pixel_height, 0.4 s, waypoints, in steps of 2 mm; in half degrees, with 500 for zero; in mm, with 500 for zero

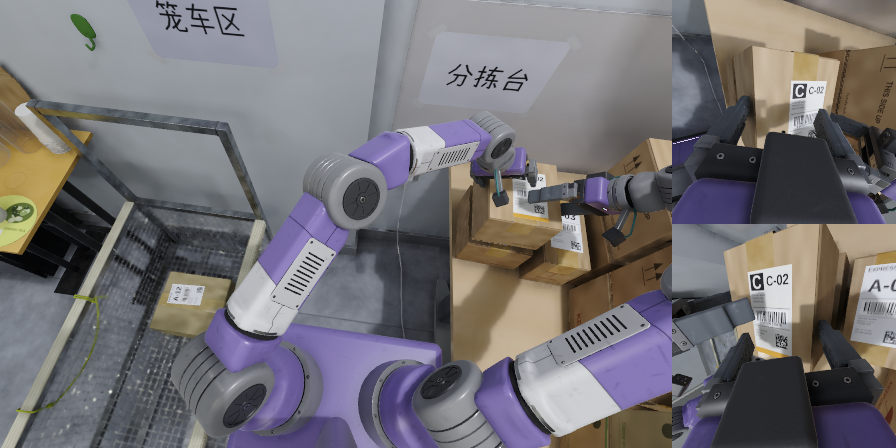R 471 645 376, -45 82 34, 87 49 -3, 94. L 393 647 438, 56 81 14, 81 -50 -31, 94. Camera 1613, 0 89 45, 100 0 0

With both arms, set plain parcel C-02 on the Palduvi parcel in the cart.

R530201489501499502500 L495179489499500497500
